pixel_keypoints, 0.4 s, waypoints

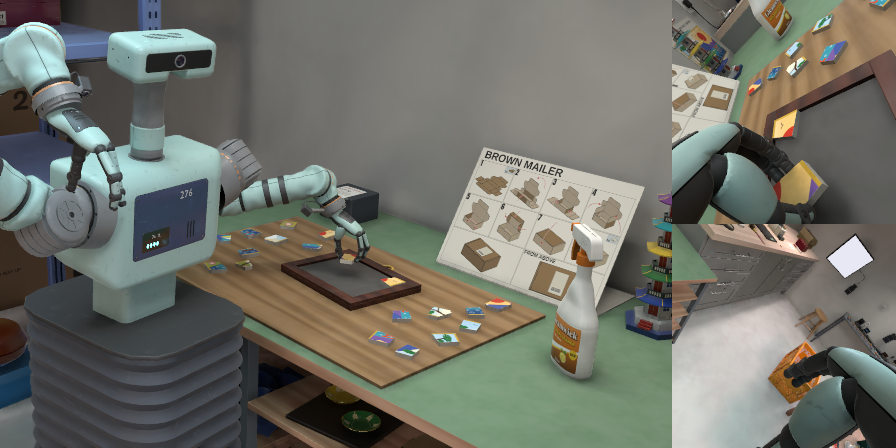R -327 -42 1230, -5 95 32, 79 23 -57, 81, tips 13 -10 103, 18 89 104, 3 90 105. L 34 81 2275, -5 95 32, -94 -15 31, 30, tips 13 -17 104, 18 -59 105, 3 -61 105. Base. Camera 874, 5 -95 -32

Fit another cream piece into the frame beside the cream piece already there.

R256321500236441500284464500 L528490480522559477536558484t501489498i500506498m500503499 B500500500
